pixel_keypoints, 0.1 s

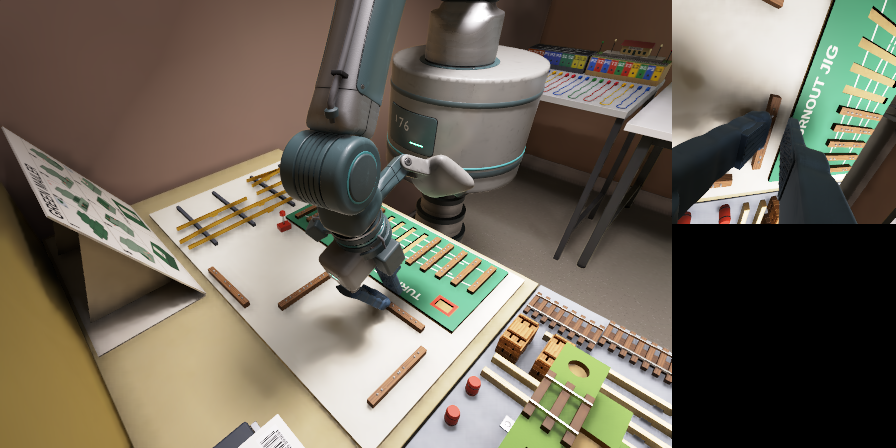R 79 93 539, 34 59 74, 65 -71 26, 15. Base. Camera 1126, -2 -80 -60

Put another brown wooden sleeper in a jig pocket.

R530536510544612509558586509 B500500500
